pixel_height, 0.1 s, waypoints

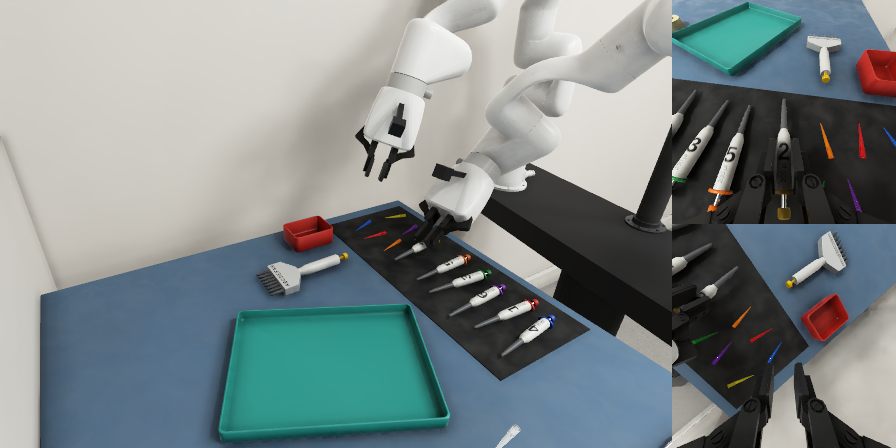R 88 326 821, -31 91 -27, -95 -29 11, 22. L 186 421 722, -63 59 -50, -63 -1 78, 15. Camera 464, 1 49 87, 100 -1 0

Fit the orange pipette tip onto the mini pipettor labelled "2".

R387179118476521501500 L425211103529490503485
